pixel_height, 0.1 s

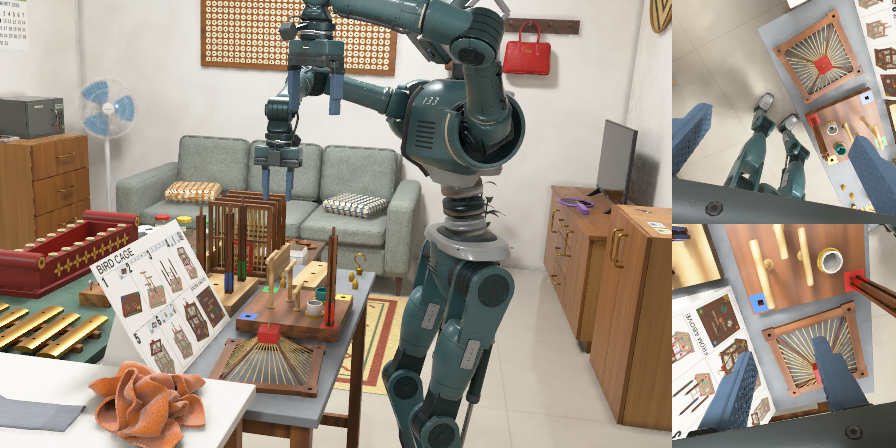R -130 338 1638, -1 100 -6, 98 0 -18, 46. L -38 92 1301, 0 100 0, -66 0 75, 110. Base. Camera 689, 1 24 97, 100 -5 0

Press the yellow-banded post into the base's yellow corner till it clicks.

R258192351498500501500 L313105597 B500500500
